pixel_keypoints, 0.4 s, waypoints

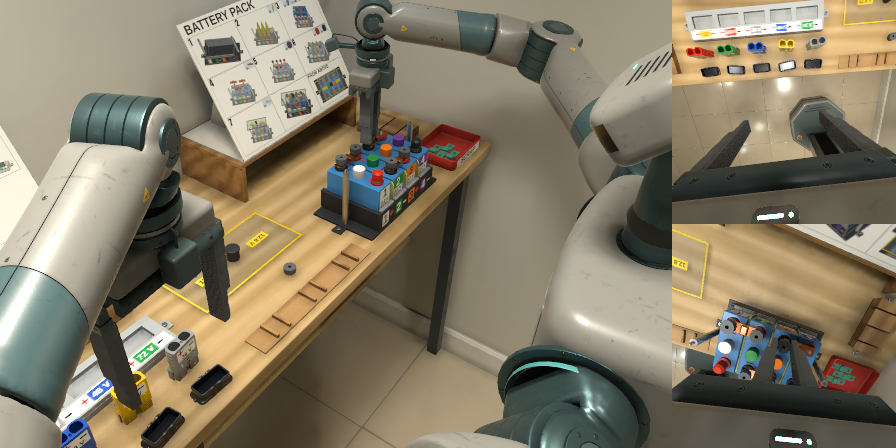R 72 -195 1330, 0 79 62, 42 -56 72, 23. L -171 134 655, 0 79 62, 53 -53 67, 128. Base. Camera 803, 0 -79 -62

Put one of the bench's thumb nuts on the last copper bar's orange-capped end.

R534290500527367511536365491 L321561500 B500500500
